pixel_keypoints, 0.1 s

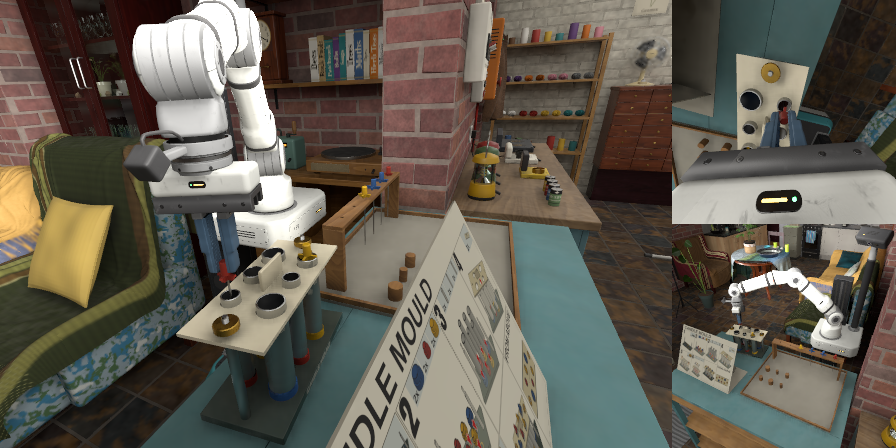R -141 46 417, 5 92 39, -100 3 7, 12. Base. Camera 416, -5 -92 -39

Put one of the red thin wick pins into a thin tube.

R368415501395554501379555500 B500500500
